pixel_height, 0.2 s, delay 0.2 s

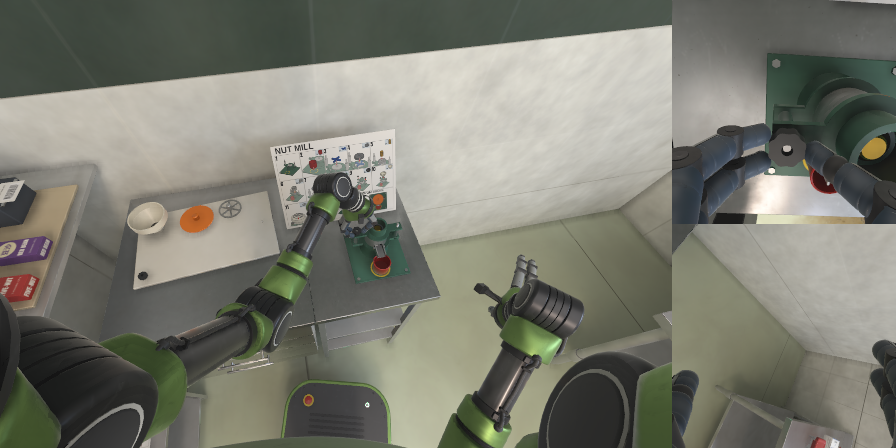R 414 671 257, 42 62 66, 33 -78 52, 126, tips 0 -75 146, 12 74 147, -12 74 147. L 65 784 486, 2 100 0, 99 -2 17, 24, tips 0 23 145, 12 -18 145, -12 -17 145. Base. Camera 918, 0 84 55, 100 0 0

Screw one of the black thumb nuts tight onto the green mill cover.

R508286246500500500500t500500500i500500500m500500500 L356229135502427499480t500486495i500508498m500508498 B500500500
